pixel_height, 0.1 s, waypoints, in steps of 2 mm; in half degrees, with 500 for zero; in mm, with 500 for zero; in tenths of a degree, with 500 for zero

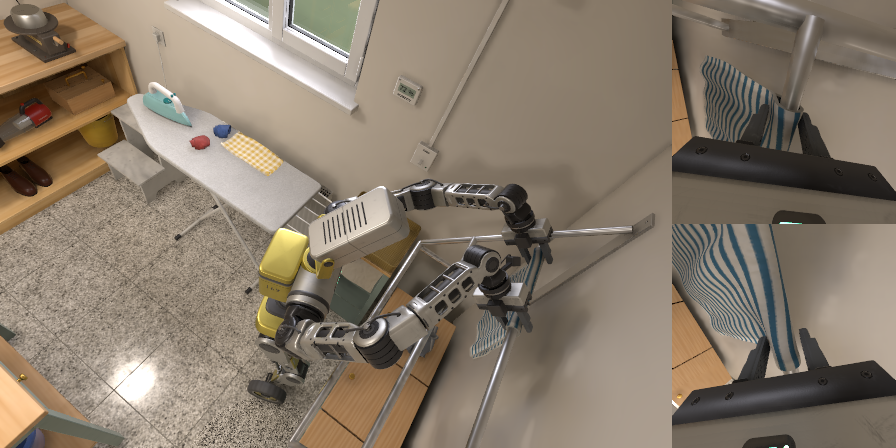R 576 750 301, 66 61 -44, 51 -79 -34, 42. L 707 750 497, 65 62 -44, 51 -79 -35, 42. Base. Camera 2195, 14 80 58, 98 -18 0

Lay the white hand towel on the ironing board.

R516324723500500500500 L538258723 B499500500
